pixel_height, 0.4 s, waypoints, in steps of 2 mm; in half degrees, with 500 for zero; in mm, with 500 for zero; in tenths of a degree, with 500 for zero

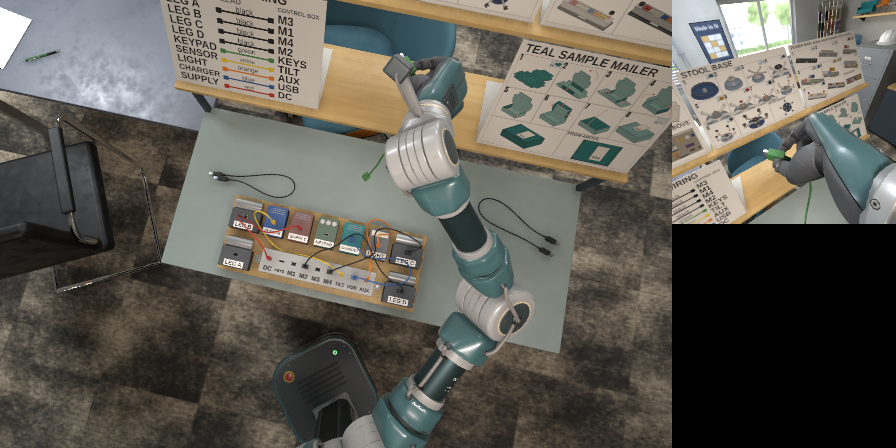R 115 620 346, -35 72 60, 85 -4 53, 1, tips 16 36 124, 16 58 125, 6 45 62, -10 43 55, -22 42 51. Base. Camera 2155, -1 99 16, 100 1 0

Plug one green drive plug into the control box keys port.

R411070767500500500499t501512496i502487496m500500500r500500500l500500500 B500500498
